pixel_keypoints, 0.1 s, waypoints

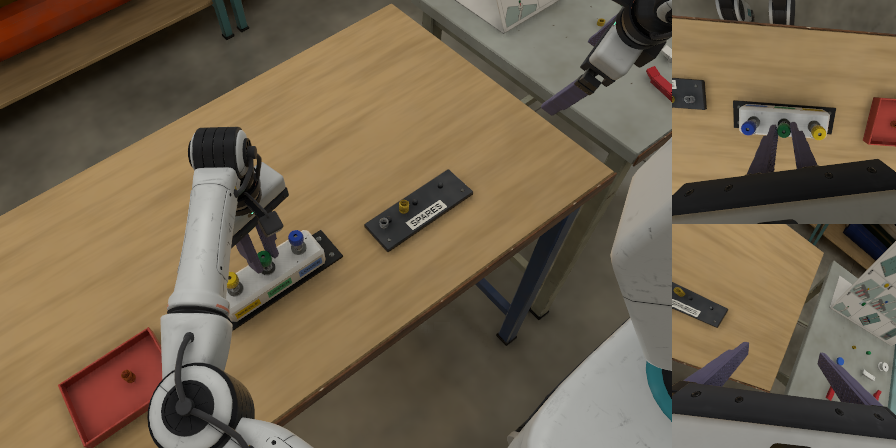R 382 -240 895, -8 10 99, 60 -79 13, 128. L -116 52 895, 9 53 84, -67 66 -35, 24. Base. Camera 860, -9 -53 -84

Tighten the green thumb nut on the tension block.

R780228501711328500760223501 L411486500412570494442525505 B500500500
